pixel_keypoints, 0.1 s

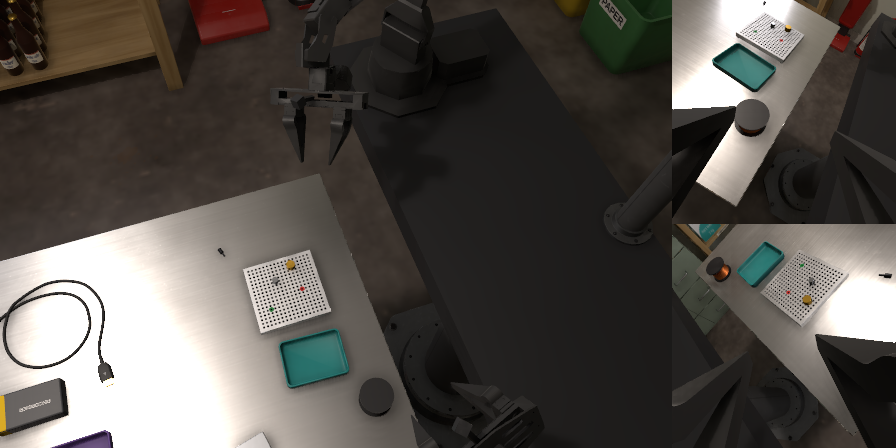R -30 -109 917, -4 96 27, -95 -12 28, 45. L 131 235 734, -45 -27 85, 80 -54 25, 66. Camera 1755, 1 -49 -87

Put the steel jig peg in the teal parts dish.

R469315483484433492451428487 L666856500626741500576804500
